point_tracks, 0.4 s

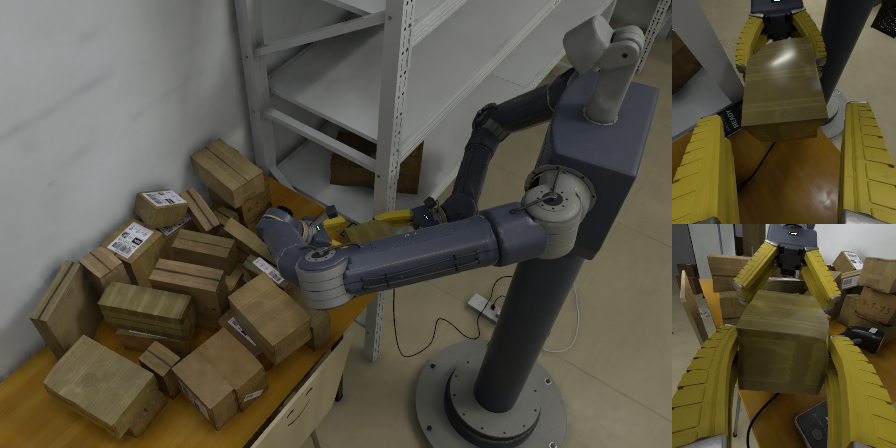R 126 39 1700, -93 32 -20, -37 -69 62, 84. L 39 50 1663, 77 16 62, 37 68 -63, 110. Camera 1445, 0 -66 -76
0: (421.9, 223.3, 1.724)
1: (390.0, 251.2, 1.668)
2: (374.0, 223.9, 1.732)
10: (314.1, 235.3, 1.589)
11: (359.6, 259.8, 1.622)
12: (340.7, 225.2, 1.704)

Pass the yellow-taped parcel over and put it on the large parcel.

0: (444.0, 220.0, 1.756)
1: (412.0, 246.0, 1.708)
2: (397.9, 223.0, 1.762)
10: (311.0, 233.1, 1.579)
11: (356.9, 257.6, 1.613)
12: (337.7, 222.7, 1.694)
